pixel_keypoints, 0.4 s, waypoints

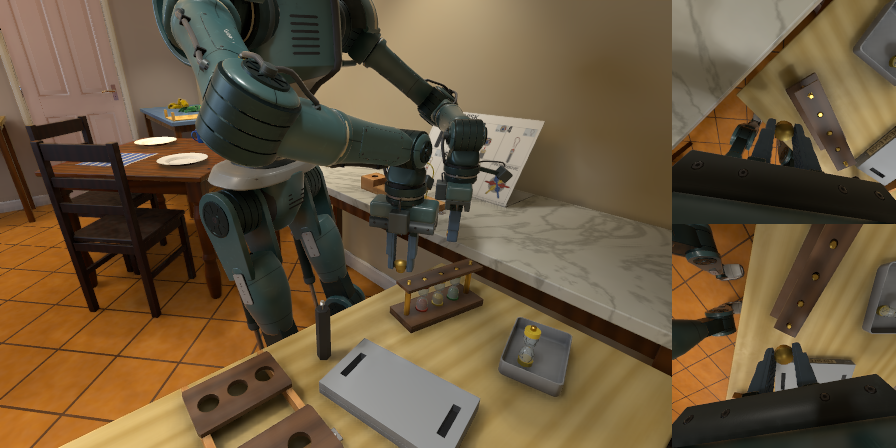R 120 71 667, 2 92 40, 92 14 -36, 23. L 252 19 786, 1 91 42, -29 40 -87, 24. Base. Camera 483, -1 -91 -41

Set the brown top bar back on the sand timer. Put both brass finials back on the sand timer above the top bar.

R578458517569549505579548529 L633435470628520485622514458
